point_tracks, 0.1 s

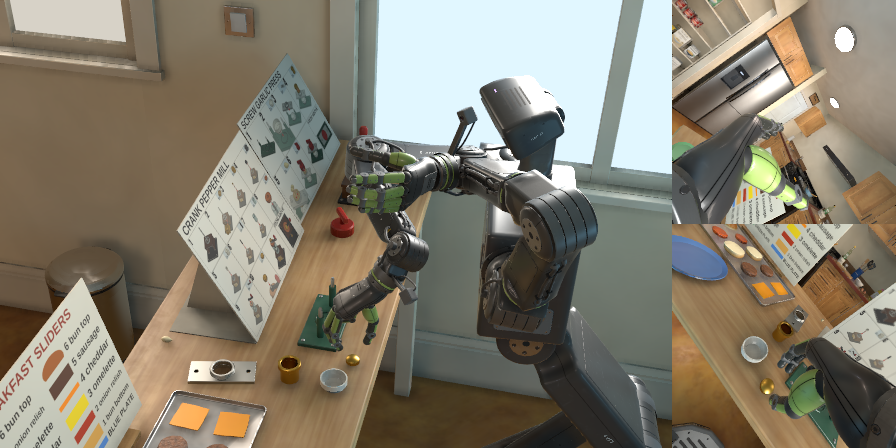R 34 232 1851, -1 83 56, -99 8 -13, 41, tips 15 19 125, 24 75 126, 7 75 125, -10 40 66, -21 39 59. L 33 -91 1482, -98 -17 -6, 3 -48 88, 96, tips 15 12 123, 21 -106 124, 4 -106 125, -13 -107 122, -28 -104 102. Base. Camera 1291, 1 -83 -56
0: (353.1, 291.9, 1.784)
1: (367.1, 337.8, 1.855)
2: (337.0, 340.9, 1.847)
3: (0.015, 0.019, 0.125)
4: (0.024, 0.075, 0.126)
5: (0.007, 0.075, 0.125)
6: (-0.010, 0.040, 0.066)
7: (-0.021, 0.039, 0.059)
10: (429.3, 178.5, 1.490)
11: (356.0, 150.6, 1.533)
12: (355.6, 181.8, 1.431)
13: (0.015, 0.012, 0.123)
14: (0.021, -0.106, 0.124)
15: (0.004, -0.106, 0.125)
16: (-0.013, -0.107, 0.122)
17: (-0.028, -0.104, 0.102)
base: (0.000, 0.000, 0.000)

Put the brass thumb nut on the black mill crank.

0: (353.2, 293.9, 1.786)
1: (367.1, 339.7, 1.857)
2: (337.2, 342.8, 1.849)
6: (-0.010, 0.040, 0.065)
7: (-0.022, 0.039, 0.059)
10: (429.3, 178.6, 1.490)
11: (356.0, 150.7, 1.533)
12: (355.6, 182.0, 1.431)
